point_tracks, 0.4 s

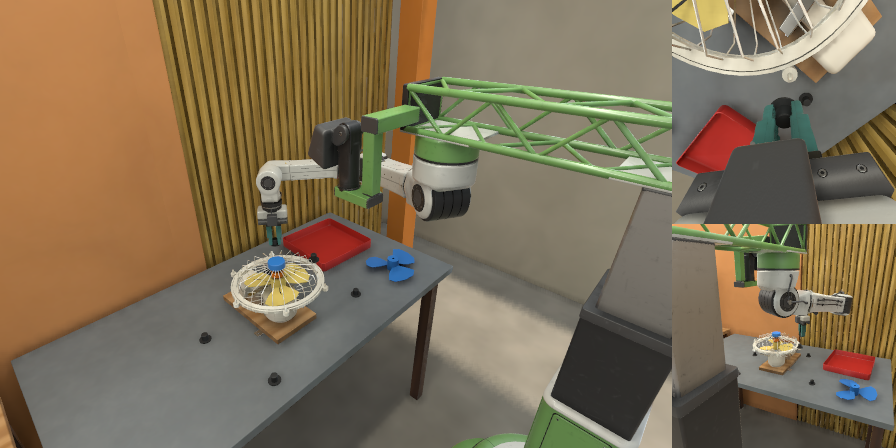R -208 55 1331, 1 88 48, -99 6 -9, 18. Base. Camera 873, -1 -88 -48
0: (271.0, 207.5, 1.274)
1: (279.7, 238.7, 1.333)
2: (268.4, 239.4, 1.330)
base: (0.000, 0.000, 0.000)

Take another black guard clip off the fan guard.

0: (278.6, 221.3, 1.358)
1: (283.8, 250.6, 1.414)
2: (278.4, 250.2, 1.417)
